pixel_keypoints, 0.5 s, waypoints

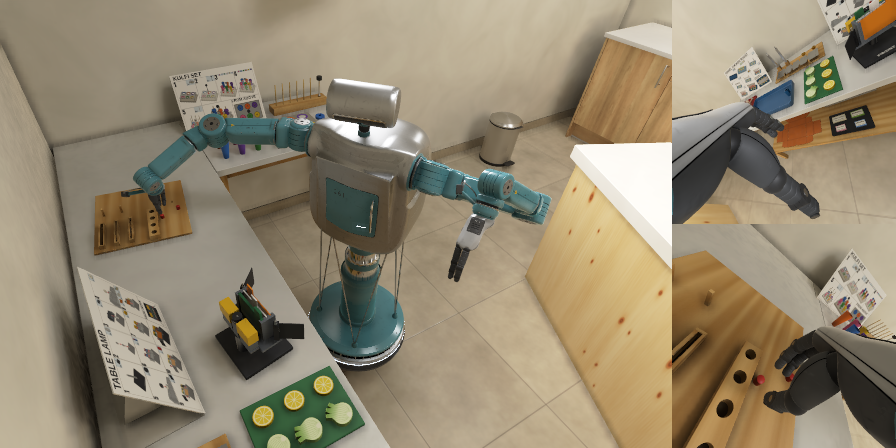R -664 -66 1653, -2 76 65, -17 -65 74, 34, tips 15 22 125, 24 71 125, 7 71 125. L 330 100 1158, -3 75 66, 50 -56 66, 96, tips 15 12 123, 21 -106 124, 4 -106 125. Base. Camera 1129, 3 -75 -66

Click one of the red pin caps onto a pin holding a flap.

R316437512322483508325467513t500500500i500500500m500501500 L633504500 B500500500
